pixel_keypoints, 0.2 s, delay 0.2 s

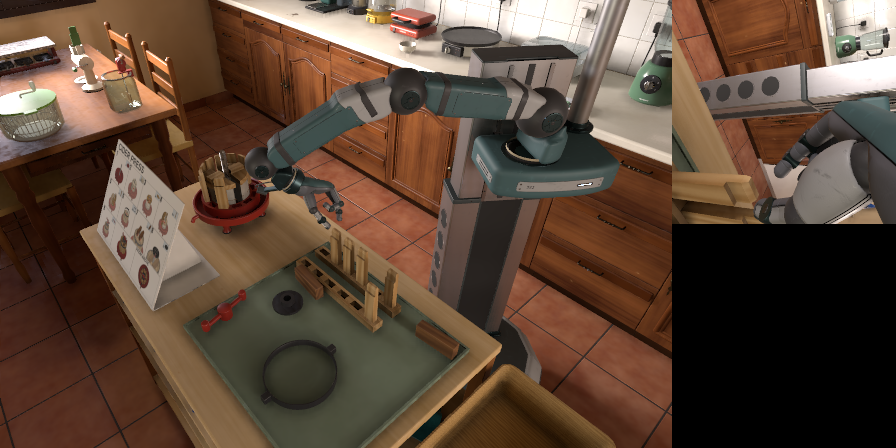R -9 -10 1169, 42 88 22, 73 -48 50, 13, tips 15 27 125, 15 67 125, 7 44 75. Base. Camera 1715, -2 -78 -63

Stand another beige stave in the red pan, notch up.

R475434508492501509499494506t500500500i500500500m500500499 B500500500
